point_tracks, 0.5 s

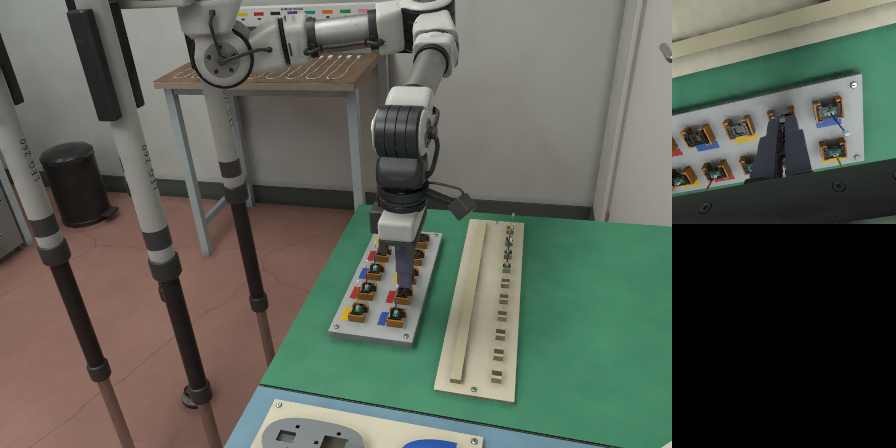R 101 76 839, 8 86 50, -29 50 -82, 5. Base. Camera 1346, -8 -86 -50
0: (402.4, 202.7, 0.780)
1: (406.1, 270.5, 0.849)
2: (402.8, 280.3, 0.829)
base: (0.000, 0.000, 0.000)

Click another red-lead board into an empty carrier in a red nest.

0: (400.3, 204.5, 0.784)
1: (403.7, 272.7, 0.852)
2: (401.0, 280.5, 0.836)
